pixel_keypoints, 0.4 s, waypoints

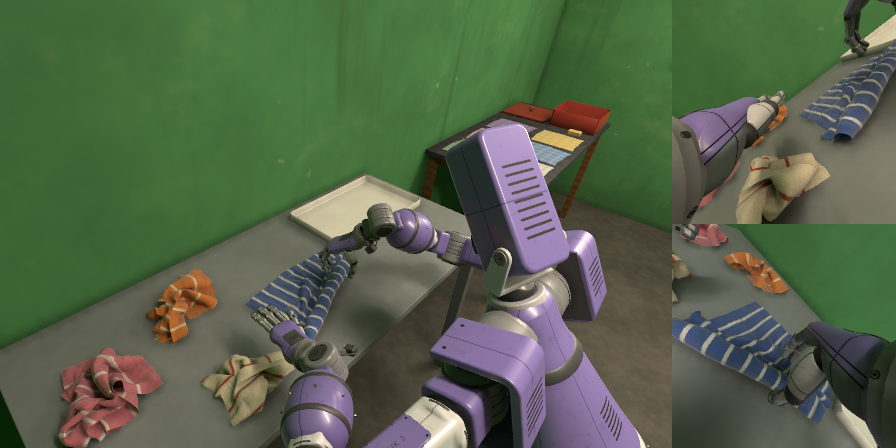R 8 137 1159, -4 83 56, -94 -22 26, 58, tips 15 11 124, 21 83 125, 4 84 125, -13 84 122. L -124 295 950, -31 56 77, 55 76 -34, 29, tips 55 -104 74, 27 -143 97, 5 -153 102, -17 -145 97. Base. Camera 1702, 5 -83 -56

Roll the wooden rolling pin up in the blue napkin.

R490543480500597481478587481t500499500i500500500m500500500r500500500 L459656501454698499441667502t501500500i500501501m500500500r500500500 B500500500
